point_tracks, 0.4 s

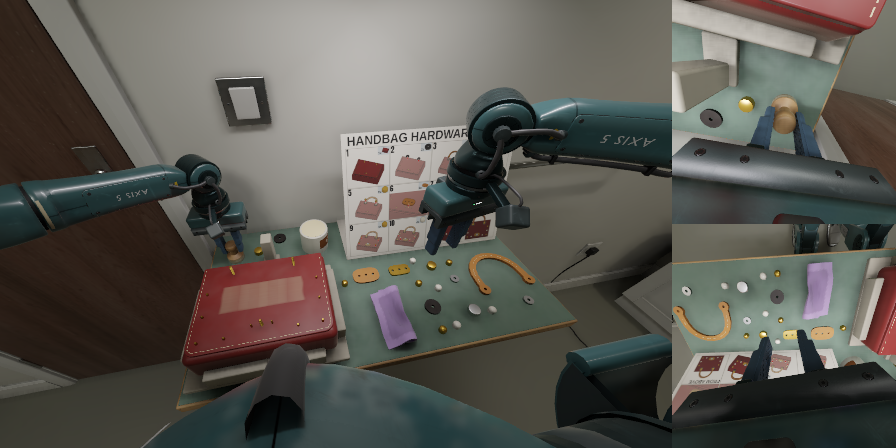R 189 34 414, 0 74 68, -94 24 -26, 35. L -258 58 583, 0 73 68, -98 13 -13, 26. Base. Head -10 43. Camera 481, 0 -73 -68
0: (467.4, 184.9, 0.333)
1: (454.2, 238.3, 0.422)
2: (428.6, 246.5, 0.407)
10: (214.3, 209.0, 0.501)
11: (221.6, 247.5, 0.580)
12: (241.0, 244.9, 0.586)
base: (0.000, 0.000, 0.000)
head: (-0.176, 0.751)

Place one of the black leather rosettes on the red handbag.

0: (467.3, 184.8, 0.333)
1: (454.2, 238.2, 0.422)
2: (428.6, 246.4, 0.407)
10: (213.9, 208.1, 0.499)
11: (217.8, 247.3, 0.577)
12: (244.2, 243.8, 0.586)
